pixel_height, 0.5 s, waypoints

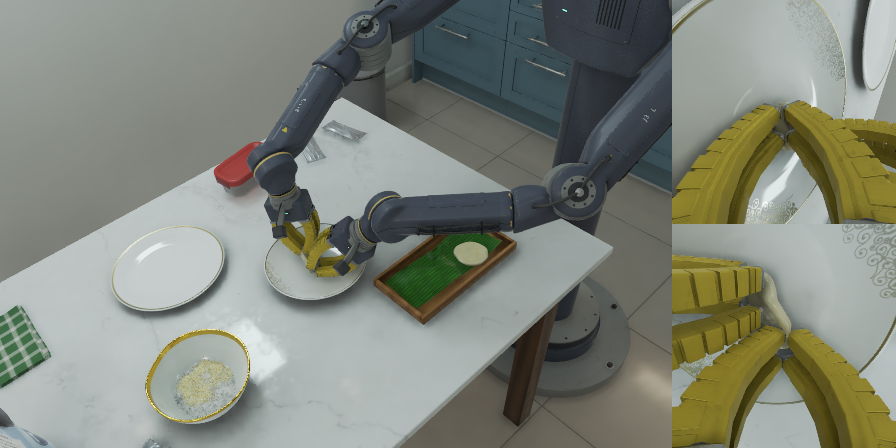R -166 963 935, 16 98 -7, -96 18 23, 0. L -143 964 881, -72 68 14, -66 -73 19, 3. Camera 986, -7 69 72, 100 10 0

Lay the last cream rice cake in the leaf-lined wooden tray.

R302247024500503500500 L315265018500500500502
